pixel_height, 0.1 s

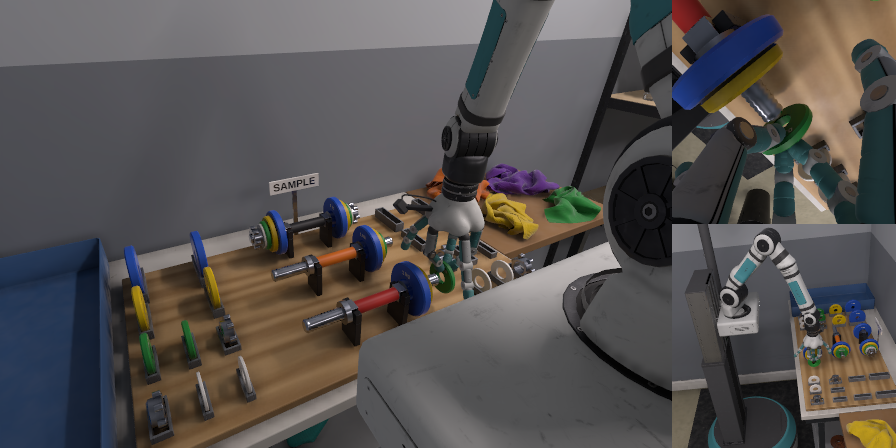R 218 444 619, 0 100 0, 88 0 47, 6, tips 0 -12 146, 89 -29 145, 6 9 146, -6 9 146, -95 -31 143. Base. Camera 561, 1 50 87, 100 -1 0

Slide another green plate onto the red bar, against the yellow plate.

R442264116500500501513t500530477i500500500m487476480r513475480l495498496 B500500500
